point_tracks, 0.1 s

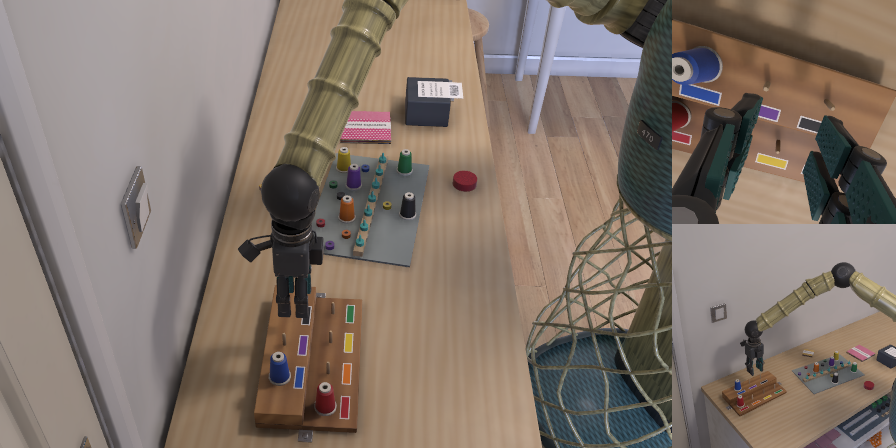R -71 124 1265, -1 74 67, 5 -67 74, 45. Base. Camera 1080, 0 -75 -67
0: (291.6, 244.8, 1.185)
1: (291.9, 309.7, 1.241)
2: (295.5, 281.7, 1.289)
base: (0.000, 0.000, 0.000)

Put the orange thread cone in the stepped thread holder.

0: (301.0, 225.3, 1.228)
1: (301.4, 288.8, 1.285)
2: (304.6, 262.4, 1.332)
